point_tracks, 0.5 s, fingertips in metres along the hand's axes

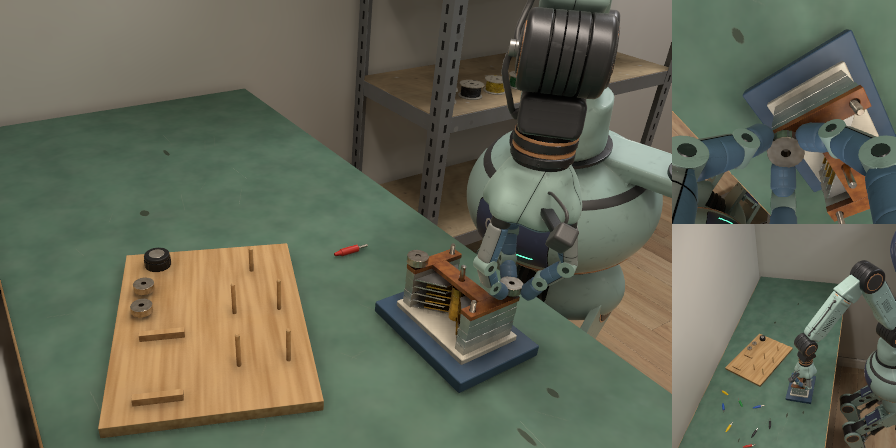R 193 64 678, -3 85 52, -87 -28 41, 19, tips 0 -17 146, 15 9 145, -16 8 146. Base. Camera 497, 3 -86 -52
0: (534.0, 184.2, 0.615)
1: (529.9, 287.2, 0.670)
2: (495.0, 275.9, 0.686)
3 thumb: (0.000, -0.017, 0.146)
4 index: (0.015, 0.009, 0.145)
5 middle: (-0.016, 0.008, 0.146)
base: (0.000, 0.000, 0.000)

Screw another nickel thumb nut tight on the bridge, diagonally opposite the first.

0: (533.8, 184.7, 0.614)
1: (513.9, 288.9, 0.666)
2: (509.7, 276.1, 0.686)
3 thumb: (0.001, -0.008, 0.142)
4 index: (0.005, 0.003, 0.140)
5 middle: (-0.005, 0.004, 0.141)
